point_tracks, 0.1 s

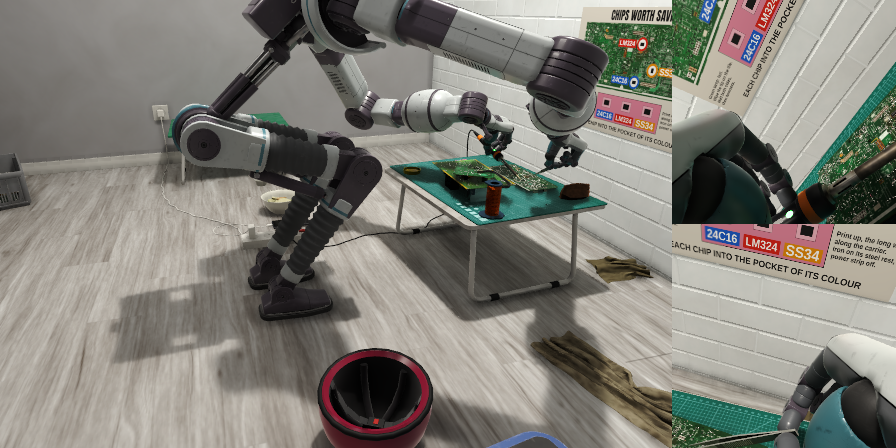R 691 -172 1584, -3 70 71, 98 -13 18, 0, tips 26 48 133, 28 65 135, 9 56 79. L 555 -266 1795, 5 56 83, -91 36 -19, 17, tips 22 -39 154, 32 -76 153, 5 -76 151. Base. Camera 843, -2 -92 -39
0: (570.8, 136.0, 1.499)
1: (554.0, 168.2, 1.582)
2: (559.7, 167.5, 1.586)
3: (0.026, 0.048, 0.133)
4: (0.028, 0.065, 0.135)
5: (0.009, 0.056, 0.079)
10: (499.9, 122.8, 1.696)
11: (487.9, 149.2, 1.792)
12: (496.8, 145.8, 1.799)
13: (0.022, -0.039, 0.154)
14: (0.032, -0.076, 0.153)
15: (0.005, -0.076, 0.151)
base: (0.000, 0.000, 0.000)

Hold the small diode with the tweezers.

0: (570.7, 135.9, 1.499)
1: (553.8, 168.1, 1.582)
2: (559.8, 167.4, 1.586)
3: (0.028, 0.055, 0.129)
4: (0.029, 0.058, 0.132)
10: (500.5, 122.3, 1.696)
11: (490.4, 148.1, 1.793)
12: (495.7, 146.0, 1.797)
13: (0.023, -0.056, 0.149)
14: (0.031, -0.068, 0.150)
15: (0.006, -0.070, 0.149)
